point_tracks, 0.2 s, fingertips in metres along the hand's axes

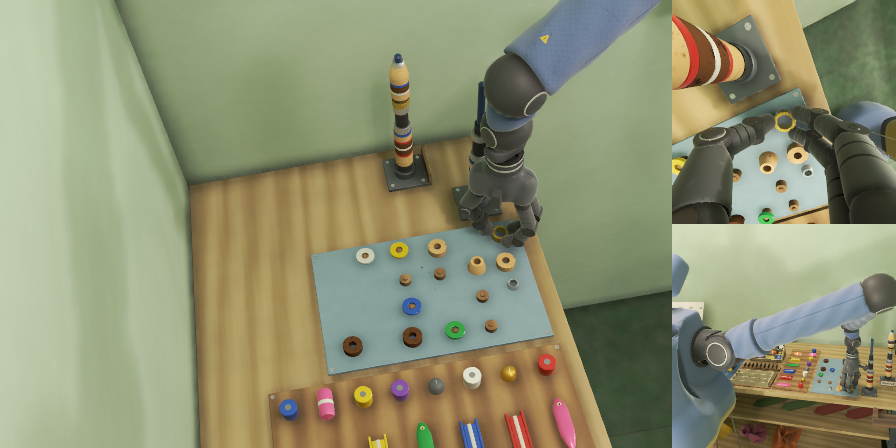R 285 10 1454, 12 59 80, 93 21 -29, 18, tips 0 -23 176, 15 19 177, -15 17 177. Base. Camera 1220, -11 -59 -80
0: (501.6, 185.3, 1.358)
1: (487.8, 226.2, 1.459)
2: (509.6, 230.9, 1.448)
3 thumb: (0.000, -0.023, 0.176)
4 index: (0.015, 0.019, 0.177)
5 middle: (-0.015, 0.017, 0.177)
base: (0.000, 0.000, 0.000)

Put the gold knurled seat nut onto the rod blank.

0: (501.7, 183.6, 1.355)
1: (492.3, 225.6, 1.454)
2: (505.8, 228.5, 1.447)
3 thumb: (0.000, -0.010, 0.172)
4 index: (0.015, 0.010, 0.174)
5 middle: (-0.015, 0.008, 0.174)
